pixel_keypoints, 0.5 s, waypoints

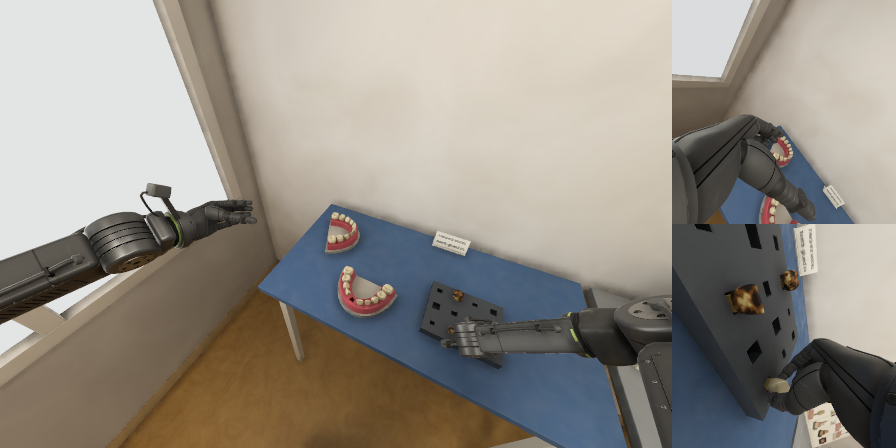R 440 343 657, 54 79 31, 48 -58 65, 8, tips 13 24 105, 13 53 106, 6 37 62, -8 34 55, -18 33 50. L -180 -25 489, 91 -2 41, 39 37 -84, 81, tips 13 10 103, 18 -89 104, 3 -89 105, -11 -90 102, -24 -88 86. Base. Camera 739, 0 -74 -67

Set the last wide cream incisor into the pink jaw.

R640640500655687506656677498t501511497i502487496m500500498r500500498l500499499 L345481500415494500411470500 B500500500
